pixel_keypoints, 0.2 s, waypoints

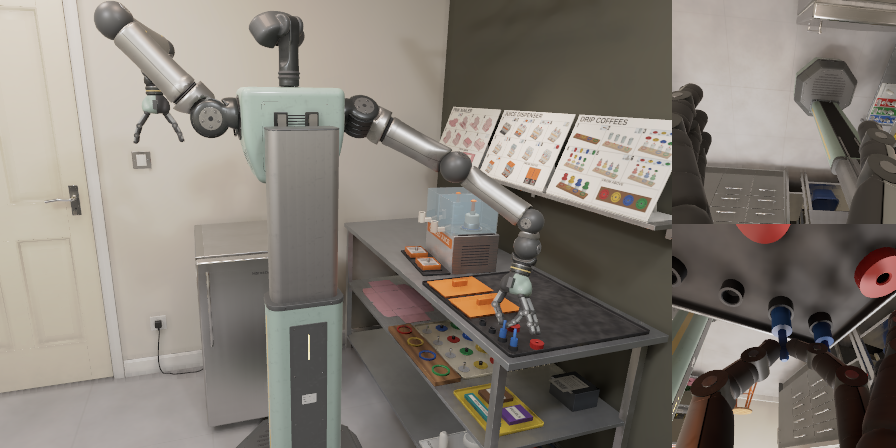R 511 292 1410, -28 96 0, 72 21 -66, 3, tips 0 -12 145, 23 89 140, 0 9 147, -23 88 140. L -625 -303 1655, -1 96 27, 96 -7 29, 126, tips 0 76 145, 23 -74 147, 0 -74 147, -23 -74 147. Base. Camera 728, 1 -96 -27

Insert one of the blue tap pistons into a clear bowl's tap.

R677577502665633499669635503t500505498i500500499m500493497r500502498 L320319500345370500301371500
